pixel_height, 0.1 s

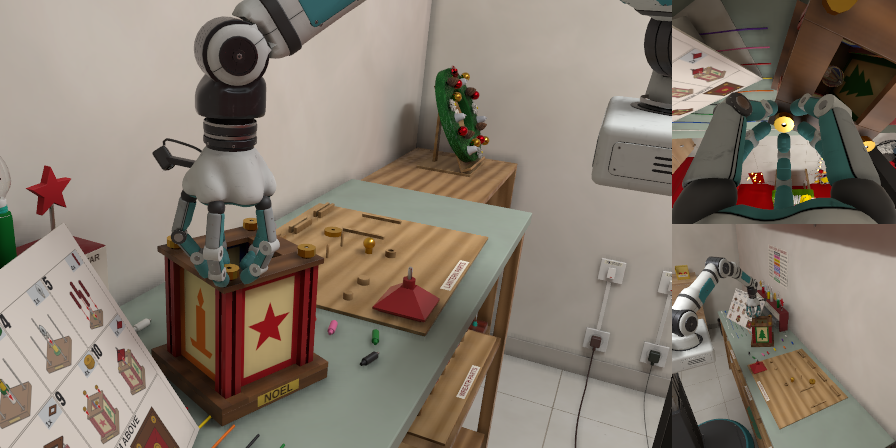R -109 320 714, 0 100 0, 99 0 15, 36, tips 0 -26 146, 25 -8 146, 15 21 146, -15 21 146, -24 -8 146. Base. Camera 526, 2 34 94, 100 -6 0

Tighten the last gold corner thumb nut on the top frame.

R228265205500501500488t500506500i495501500m495493500r503497500l503501500 B500500500
